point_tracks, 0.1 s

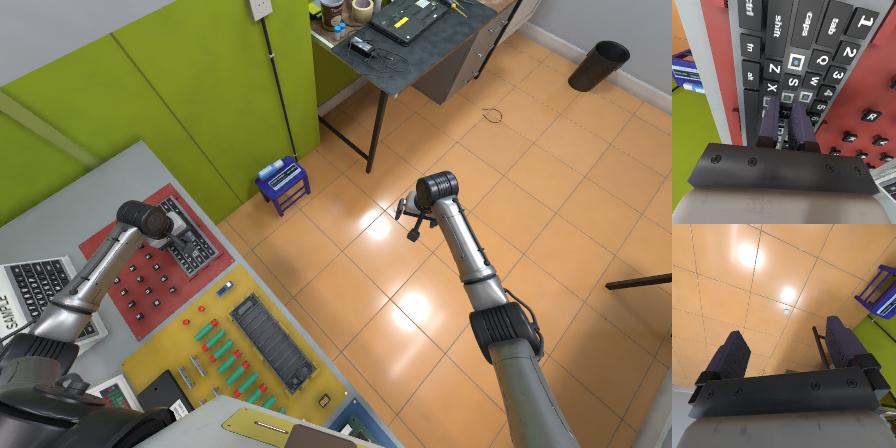R 239 -21 774, 0 36 93, -97 -24 9, 94. L -468 47 785, 0 36 93, -72 65 -25, 15. Camera 772, 0 -36 -93
0: (428.0, 198.0, 0.662)
1: (433.6, 220.7, 0.768)
2: (395.8, 211.6, 0.779)
10: (155.7, 224.4, 0.673)
11: (176.2, 242.2, 0.781)
12: (186.2, 234.5, 0.790)

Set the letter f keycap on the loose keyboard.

0: (428.0, 198.0, 0.662)
1: (433.6, 220.7, 0.768)
2: (395.8, 211.7, 0.779)
10: (155.9, 224.5, 0.674)
11: (174.2, 244.0, 0.780)
12: (188.4, 233.0, 0.792)
